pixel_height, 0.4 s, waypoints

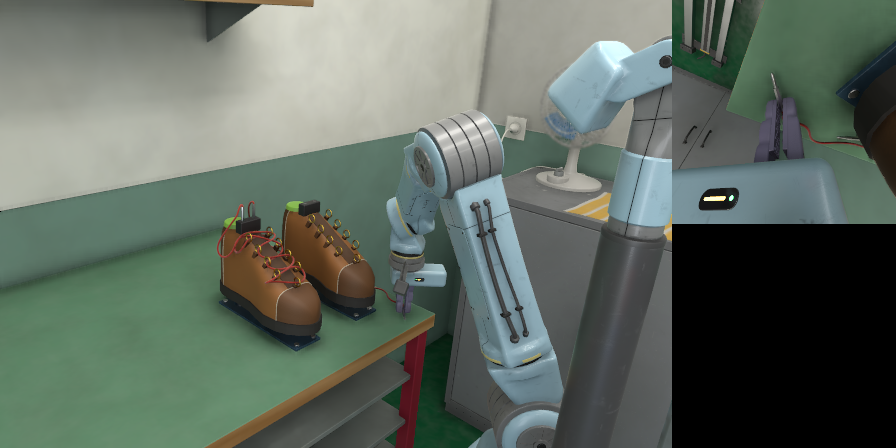R 159 550 1003, 1 100 0, -100 1 -1, 5. Base. Camera 563, 2 36 93, 100 -5 0

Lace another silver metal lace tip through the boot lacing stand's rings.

R404278073499500500495 B500500500
